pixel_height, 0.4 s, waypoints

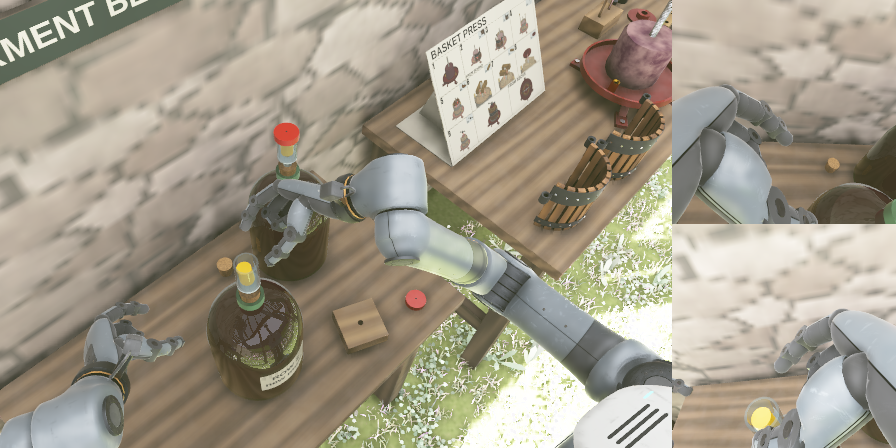R -71 679 441, -58 69 -43, -49 13 86, 34, tips 17 12 124, 27 81 125, 6 44 74, -13 40 66. L -224 767 339, 50 69 53, 81 -14 -58, 41, tips 16 -7 124, 27 -85 125, 6 -44 75, -13 -40 67. Camera 1104, 4 82 57, 100 -5 0

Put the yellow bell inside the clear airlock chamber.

R263235427501497498514t500488500i501511501m500500500r500500500 L154328337500500500499t500500500i500500500m500500500r500500500
